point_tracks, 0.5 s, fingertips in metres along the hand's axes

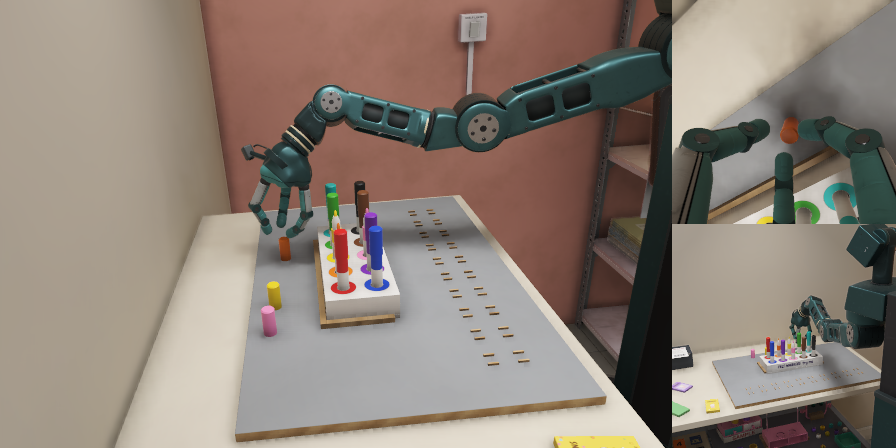R -106 3 1009, -16 90 41, 86 -8 51, 32, tips 0 -24 152, 21 12 152, -21 12 153. Camera 498, -6 -91 -41
0: (286.6, 164.9, 0.960)
1: (266.6, 225.9, 0.996)
2: (291.4, 223.6, 1.022)
3 thumb: (0.000, -0.024, 0.152)
4 index: (0.021, 0.012, 0.152)
5 middle: (-0.021, 0.012, 0.153)

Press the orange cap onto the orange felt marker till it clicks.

0: (289.6, 171.2, 0.966)
1: (269.4, 231.5, 1.002)
2: (294.3, 229.2, 1.028)
